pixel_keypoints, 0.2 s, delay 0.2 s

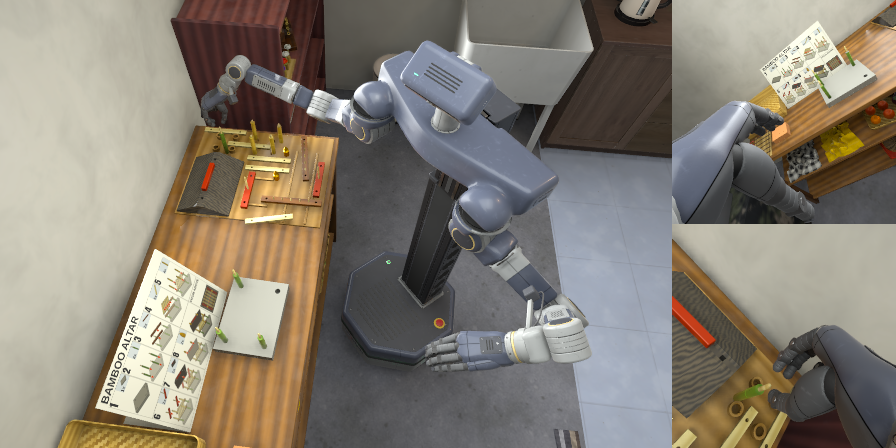R -427 -371 1639, 0 53 85, -99 12 -7, 21, tips 15 29 125, 24 65 125, 6 65 126, -10 40 66, -22 39 60. L 258 279 978, -24 50 83, 97 18 17, 96, tips 15 12 123, 21 -106 124, 4 -106 125, -13 -107 122, -28 -104 102. Base. Camera 1374, 0 -53 -85

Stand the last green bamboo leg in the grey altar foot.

R374308502389346503375348502t499499500i501499501m500500500r500500500l500500500 L646667500 B500500500
